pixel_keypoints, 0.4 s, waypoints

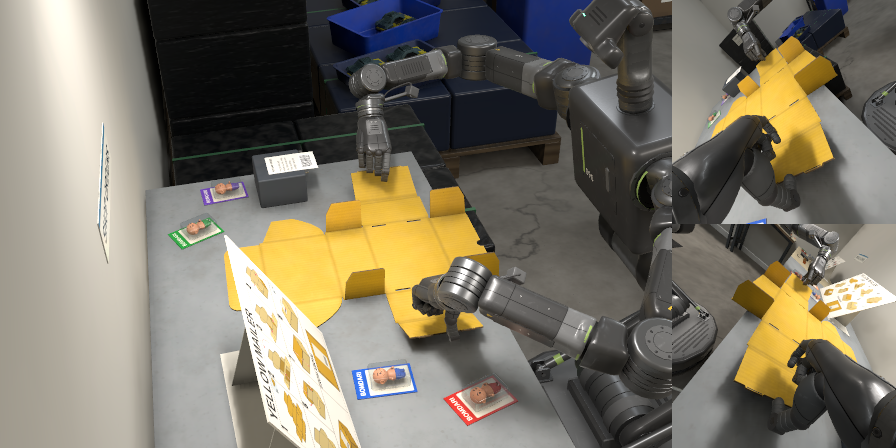R 107 -110 1965, 5 86 51, 8 50 -86, 32, tips 16 14 107, 16 79 107, 6 44 74, -10 40 66, -21 39 60. L 196 180 1549, 2 77 64, 27 61 -74, 33, tips 16 -14 108, 16 -79 108, 6 -44 74, -10 -40 66, -21 -39 60. Base. Camera 1085, -5 -81 -58

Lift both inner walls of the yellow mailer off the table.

R546347476546413475549427478t499502498i500500500m500500500r500500500l500500500 L605534503605621505597594502t500496498i500500500m500500500r500500500l501500500 B500500500
